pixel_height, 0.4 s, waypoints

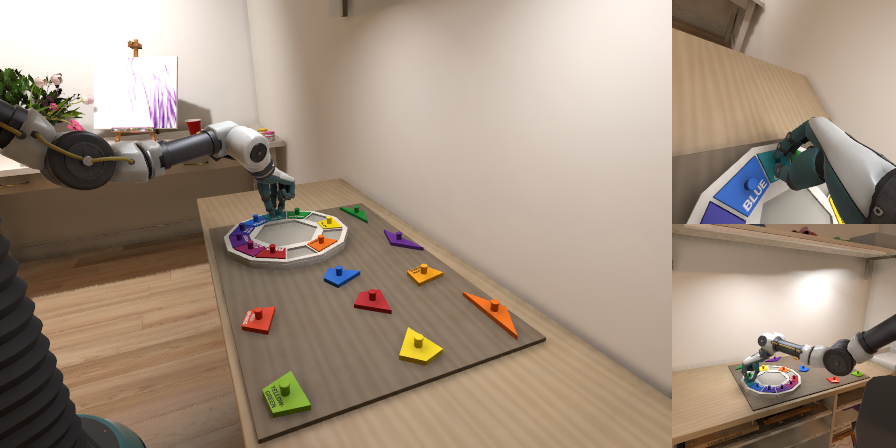R -172 361 943, 0 100 4, 35 -4 93, 5, tips 15 36 124, 24 54 126, 7 58 125, -10 41 63, -22 39 58. Base. Camera 407, -1 39 92, 100 3 0

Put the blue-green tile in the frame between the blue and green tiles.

R273209047500500500499t500499500i500499500m500499499r500499501l500500501 B500499500
